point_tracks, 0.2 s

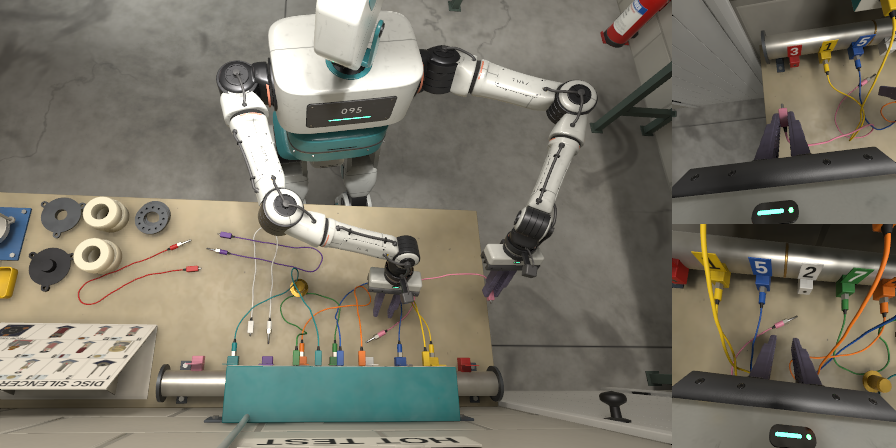R 130 242 1121, -12 69 72, -99 -11 -6, 29. L 411 178 1075, -8 69 72, -100 -1 -10, 15. Base. Camera 1214, 9 -32 -94
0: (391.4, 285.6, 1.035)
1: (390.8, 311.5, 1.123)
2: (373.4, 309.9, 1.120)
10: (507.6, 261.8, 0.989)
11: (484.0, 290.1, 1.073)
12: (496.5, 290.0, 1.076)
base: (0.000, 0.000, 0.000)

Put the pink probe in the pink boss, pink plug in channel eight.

0: (390.8, 288.2, 1.039)
1: (390.2, 313.9, 1.126)
2: (372.8, 312.2, 1.124)
10: (507.5, 261.5, 0.989)
11: (486.6, 289.8, 1.074)
12: (493.8, 289.8, 1.076)
